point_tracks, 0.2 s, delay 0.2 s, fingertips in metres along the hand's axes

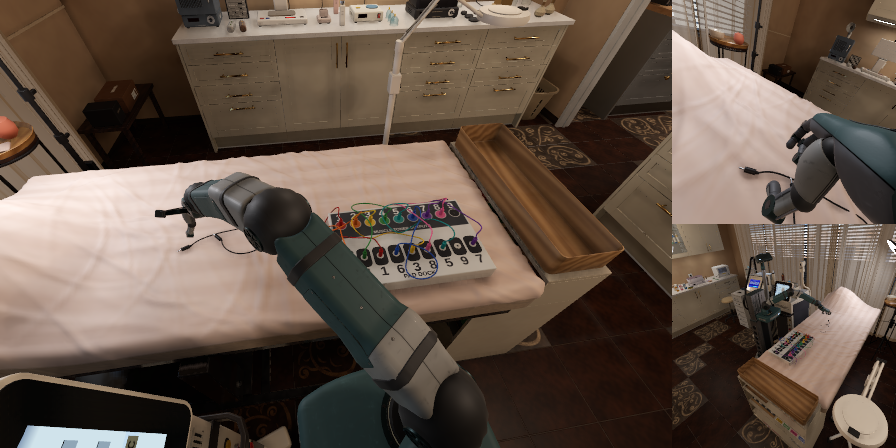R -443 6 883, -36 71 60, -34 -70 62, 35, tips 15 12 111, 15 82 112, 6 44 74. Base. Head -12 49. Camera 798, 0 -66 -75
0: (189.7, 194.1, 0.810)
1: (187.3, 231.6, 0.866)
2: (186.9, 218.5, 0.900)
3 thumb: (0.015, 0.012, 0.111)
4 index: (0.015, 0.082, 0.112)
5 middle: (0.006, 0.044, 0.074)
base: (0.000, 0.000, 0.000)
head: (-0.214, 0.854)

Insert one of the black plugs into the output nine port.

0: (188.9, 213.3, 0.871)
1: (185.3, 247.0, 0.925)
2: (184.9, 234.1, 0.959)
4 index: (0.015, 0.081, 0.111)
